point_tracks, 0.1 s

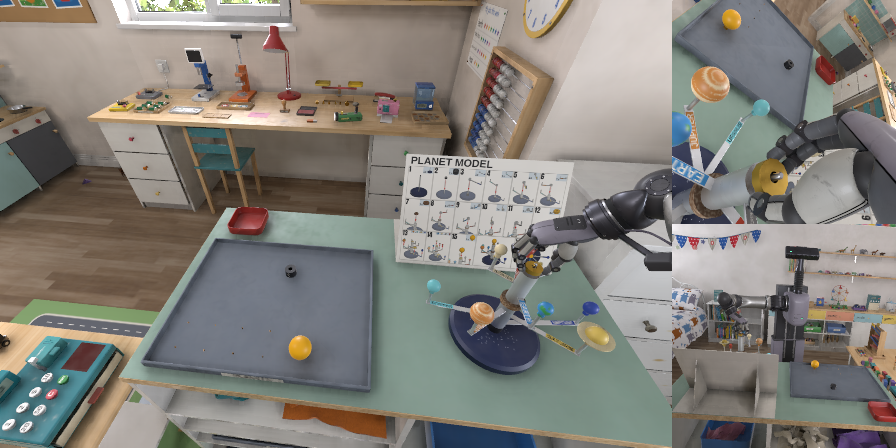R 358 77 536, 1 76 65, -92 -25 31, 25, tips 12 19 105, 20 58 105, 5 56 105, -9 34 55. Base. Head -8 41. Camera 1442, 0 -76 -66
0: (565.7, 213.8, 0.459)
1: (547.3, 269.4, 0.529)
2: (519.3, 262.1, 0.543)
3: (0.012, 0.019, 0.105)
4: (0.020, 0.058, 0.105)
5: (0.005, 0.056, 0.105)
6: (-0.009, 0.034, 0.055)
base: (0.000, 0.000, 0.000)
head: (-0.139, 0.714)

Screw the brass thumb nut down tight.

0: (567.4, 213.9, 0.457)
1: (541.4, 270.6, 0.526)
2: (526.6, 261.1, 0.543)
3: (0.014, 0.038, 0.099)
4: (0.019, 0.048, 0.103)
5: (0.005, 0.049, 0.102)
6: (-0.009, 0.034, 0.053)
